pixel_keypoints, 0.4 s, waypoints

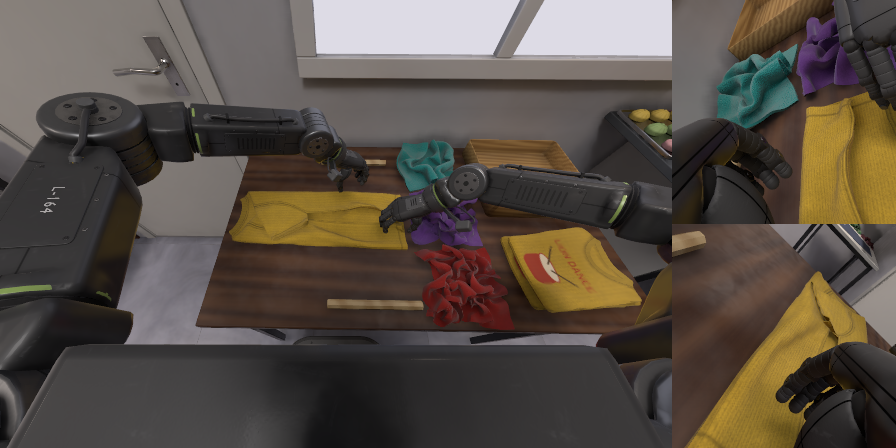R 161 14 583, -2 53 85, -100 -6 1, 50, tips 12 8 104, 18 70 105, 3 71 105, -10 71 102, -23 73 92. L 41 -105 596, -4 54 84, -88 39 -29, 50, tips 12 -8 105, 18 -71 105, 4 -71 105, -11 -71 102, -23 -73 92. Base. Head 0 58. Camera 1311, 0 -53 -85

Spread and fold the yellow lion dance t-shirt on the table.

R575466506575509506545506505t500500500i500500500m500500500r500500500l500500500 L547389536529445545551440520t500500500i500500500m500500500r500500500l500501500 B500500500 E500500
